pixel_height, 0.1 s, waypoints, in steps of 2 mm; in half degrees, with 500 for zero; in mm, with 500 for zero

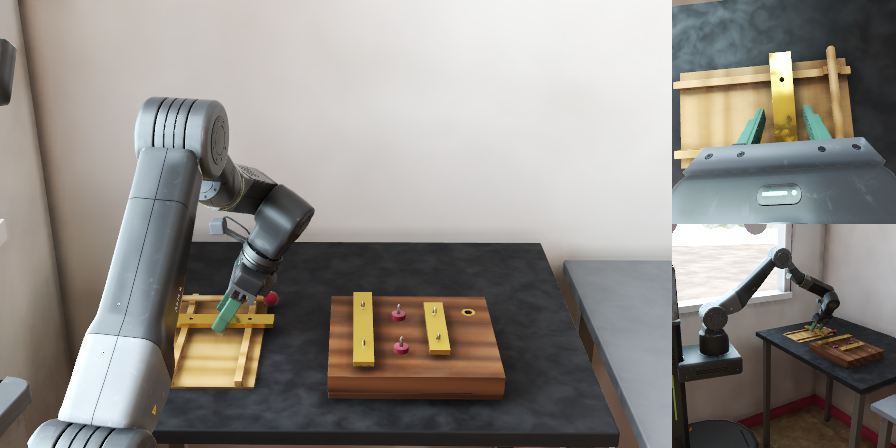R -201 812 1389, -52 85 1, 2 0 100, 54. Camera 1644, 0 42 91, 100 1 0

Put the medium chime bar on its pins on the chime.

R221317414499500501500
